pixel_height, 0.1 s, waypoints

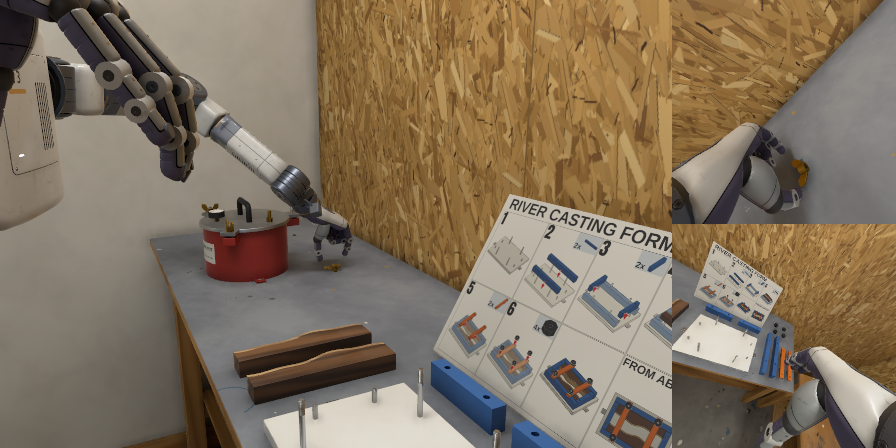R -154 39 326, 0 100 0, 99 0 12, 96, tips 15 -12 123, 21 106 124, 4 106 125, -13 107 122, -28 104 102. L -16 406 1319, -4 98 19, -90 5 -44, 35, tips 15 -12 124, 15 -81 125, 6 -43 74, -10 -41 66, -21 -39 60. Camera 450, 0 24 97, 100 2 0

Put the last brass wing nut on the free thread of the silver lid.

R076159412 L332261023500500500499t500499500i500501500m500500500r500500499l500500500
